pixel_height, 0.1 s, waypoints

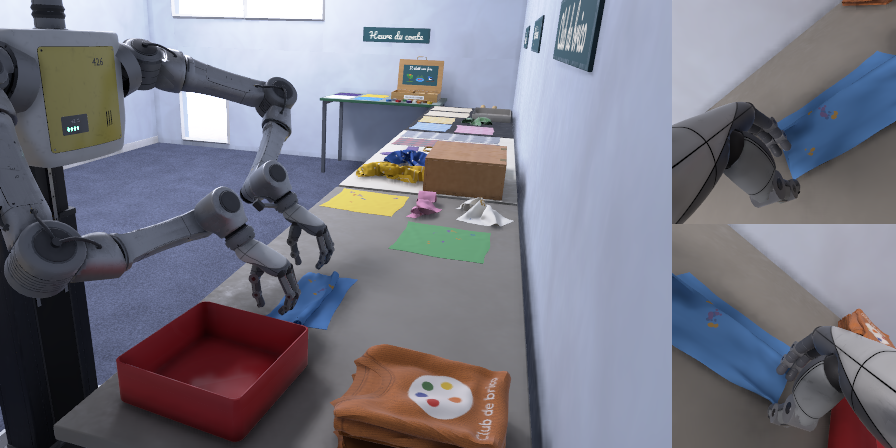R -118 545 1045, 1 100 0, 96 -1 -27, 40, tips 14 22 134, 25 79 135, 7 79 135, -11 79 131. L -54 545 1274, 2 100 -1, -96 2 27, 40, tips 14 -23 134, 24 -79 135, 7 -79 135, -11 -79 131. Base. Camera 586, 1 33 94, 100 -3 0

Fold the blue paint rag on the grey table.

R279305035500500500501t500500500i500500501m500500500r500500500 L312264035499500499501t500500500i500500500m500499500r500501500 B500500500
